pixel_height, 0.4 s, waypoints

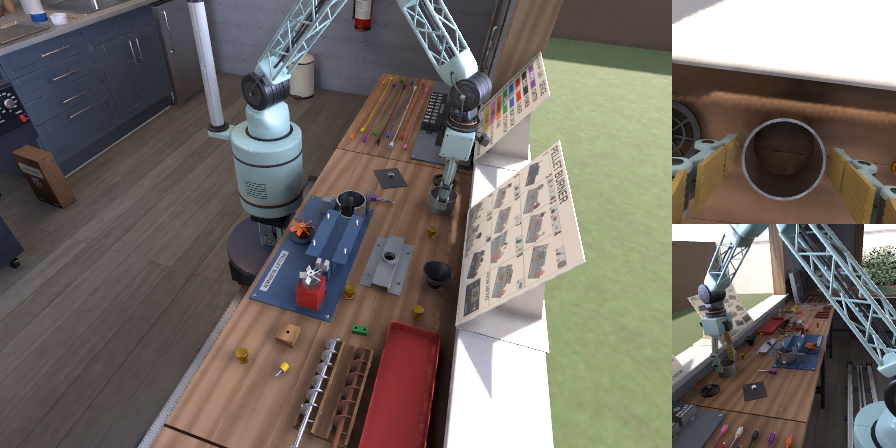R 373 761 1019, 0 100 0, -32 1 -95, 100. Base. Camera 823, 2 66 75, 100 -3 0

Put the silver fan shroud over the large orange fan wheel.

R443192062500500500460 B500500500
